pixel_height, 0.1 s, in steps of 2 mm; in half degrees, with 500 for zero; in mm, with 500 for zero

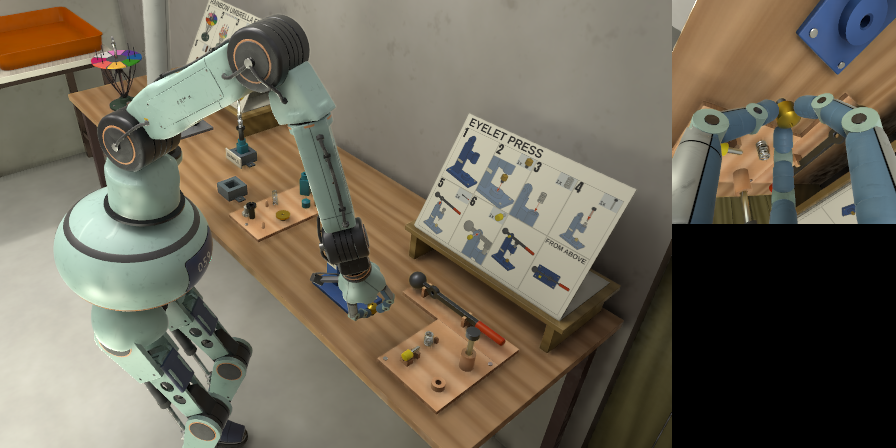R 85 885 918, 24 93 29, 60 -38 71, 18, tips 0 -14 146, 17 9 147, -16 8 147. Camera 1689, 1 59 81, 100 -1 0

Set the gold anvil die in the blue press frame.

R360300399502483500485t500502499i493499498m507497497
